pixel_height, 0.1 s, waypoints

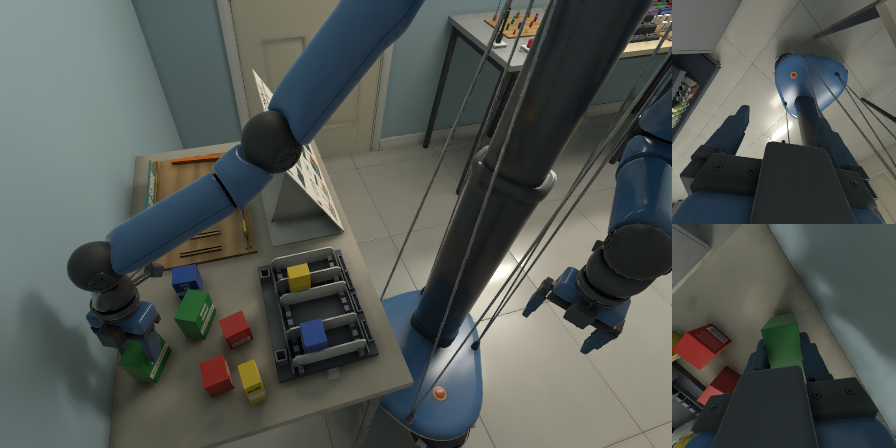R -347 686 274, -2 98 -17, -99 0 15, 44. L 416 609 295, 0 100 0, -76 0 65, 94. Base. Camera 762, 2 76 66, 100 -3 0

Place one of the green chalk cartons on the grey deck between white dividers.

R141345097500500500497 L557325153499500500500 B500500500
